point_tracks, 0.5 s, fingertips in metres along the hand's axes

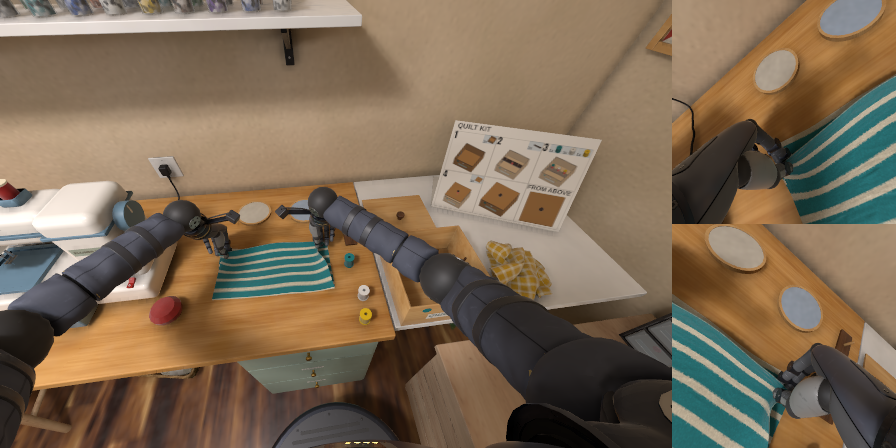R -56 63 786, 2 85 52, -14 -51 85, 0, tips 18 43 123, 22 57 127, 4 54 127, -12 46 121, -28 49 109. L -333 93 757, 6 85 52, 13 51 -85, 0, tips 16 -48 123, 22 -59 128, 5 -67 123, -12 -59 120, -28 -58 109. Base. Head -8 48. Camera 657, 0 -67 -74
0: (314.7, 209.1, 0.723)
1: (317.5, 244.9, 0.777)
2: (316.9, 241.2, 0.794)
3 thumb: (0.018, 0.043, 0.123)
4 index: (0.022, 0.057, 0.127)
5 middle: (0.004, 0.054, 0.127)
6 ring: (-0.012, 0.046, 0.121)
7 little: (-0.028, 0.049, 0.109)
10: (212.0, 219.7, 0.694)
11: (223.7, 256.0, 0.748)
12: (225.3, 251.8, 0.766)
13 thumb: (0.016, -0.048, 0.123)
14 index: (0.022, -0.059, 0.128)
15 middle: (0.005, -0.067, 0.123)
16 ring: (-0.012, -0.059, 0.120)
17 little: (-0.028, -0.058, 0.109)
base: (0.000, 0.000, 0.000)
head: (-0.139, 0.836)

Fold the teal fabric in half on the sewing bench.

0: (314.1, 209.4, 0.736)
1: (317.4, 244.8, 0.788)
2: (316.9, 241.3, 0.805)
3 thumb: (0.020, 0.073, 0.107)
4 index: (0.019, 0.033, 0.117)
5 middle: (0.005, 0.044, 0.121)
6 ring: (-0.012, 0.044, 0.120)
7 little: (-0.028, 0.050, 0.109)
10: (214.0, 219.6, 0.708)
11: (224.6, 255.8, 0.760)
12: (226.2, 251.8, 0.777)
13 thumb: (0.020, -0.077, 0.107)
14 index: (0.019, -0.029, 0.115)
16 ring: (-0.012, -0.057, 0.120)
